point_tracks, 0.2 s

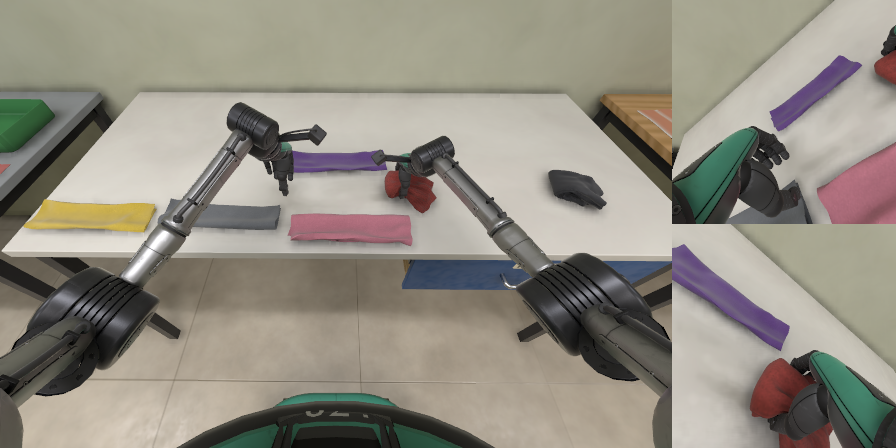R 179 -101 766, 0 61 79, 3 -79 61, 41, tips 16 20 124, 21 73 125, 4 78 125, -12 77 121, -27 79 109. L -118 -98 661, 0 69 72, 0 72 -69, 40, tips 15 -19 124, 21 -74 126, 4 -74 126, -12 -75 122, -27 -77 109. Base. Head 0 49. Camera 1358, 0 -61 -79
0: (409.1, 150.6, 0.671)
1: (401.2, 194.3, 0.747)
2: (398.9, 178.5, 0.784)
3: (0.016, 0.020, 0.124)
4: (0.021, 0.073, 0.125)
5: (0.004, 0.078, 0.125)
6: (-0.012, 0.077, 0.121)
7: (-0.027, 0.079, 0.109)
10: (277.8, 135.3, 0.575)
11: (283.8, 190.0, 0.640)
12: (286.9, 174.3, 0.682)
13: (0.015, -0.019, 0.124)
14: (0.021, -0.074, 0.126)
15: (0.004, -0.074, 0.126)
16: (-0.012, -0.075, 0.122)
17: (-0.027, -0.077, 0.109)
base: (0.000, 0.000, 0.000)
head: (0.001, 0.850)

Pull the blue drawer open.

0: (409.1, 150.6, 0.671)
1: (400.4, 188.8, 0.760)
2: (399.6, 183.7, 0.772)
3: (0.018, 0.046, 0.117)
4: (0.021, 0.055, 0.121)
5: (0.004, 0.065, 0.123)
6: (-0.012, 0.068, 0.121)
7: (-0.027, 0.070, 0.109)
10: (277.7, 135.4, 0.575)
11: (283.8, 190.0, 0.640)
12: (286.9, 174.3, 0.682)
13: (0.015, -0.018, 0.124)
15: (0.004, -0.075, 0.125)
17: (-0.028, -0.077, 0.110)
